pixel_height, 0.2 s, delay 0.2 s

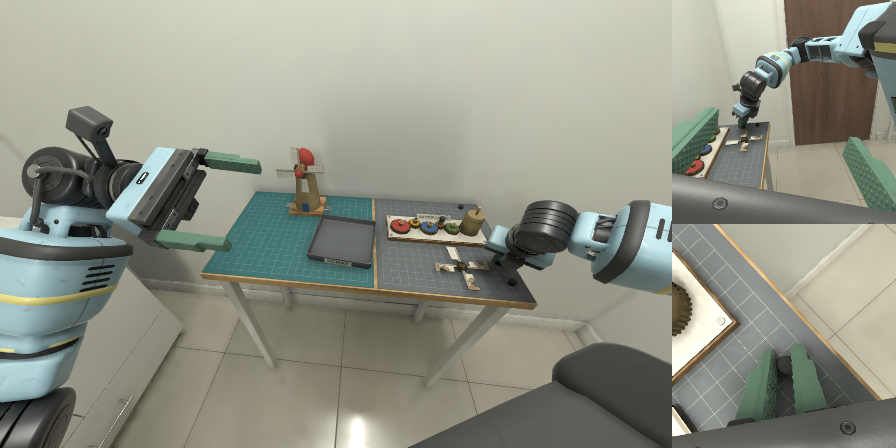R 423 445 370, 28 88 38, 81 0 -59, 14. L -126 166 233, 99 7 -11, -13 31 -94, 110. Head -17 41. Camera 463, 0 66 75, 100 0 0

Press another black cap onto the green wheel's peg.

R502255028500501500486 E499500
